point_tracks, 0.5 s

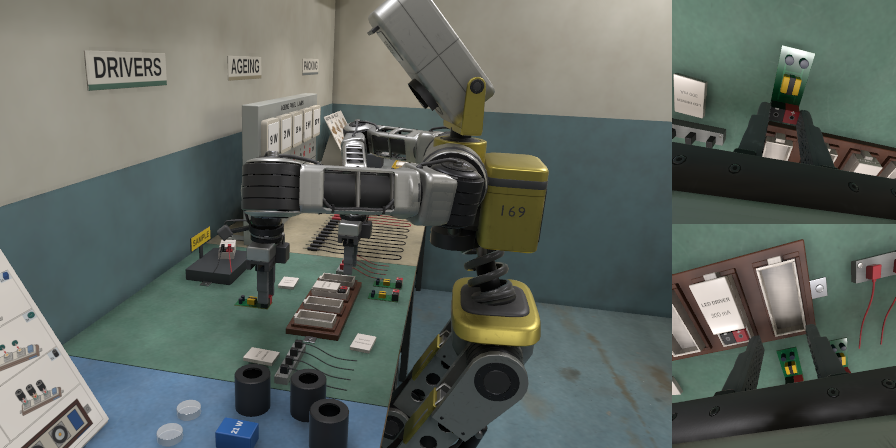R 34 100 1299, -5 95 30, 21 -28 94, 47. L -145 145 1119, -4 95 30, 19 -28 94, 30. Base. Camera 545, 4 -96 -29
0: (352.0, 216.9, 1.264)
1: (346.6, 269.4, 1.268)
2: (351.7, 259.7, 1.330)
10: (265.5, 238.3, 1.083)
11: (268.9, 288.0, 1.142)
12: (261.4, 297.8, 1.095)
base: (0.000, 0.000, 0.000)

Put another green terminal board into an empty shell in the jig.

0: (362.3, 219.7, 1.254)
1: (357.3, 272.6, 1.258)
2: (362.0, 262.7, 1.321)
10: (312.9, 239.5, 1.070)
11: (314.0, 290.5, 1.125)
12: (308.7, 299.2, 1.084)
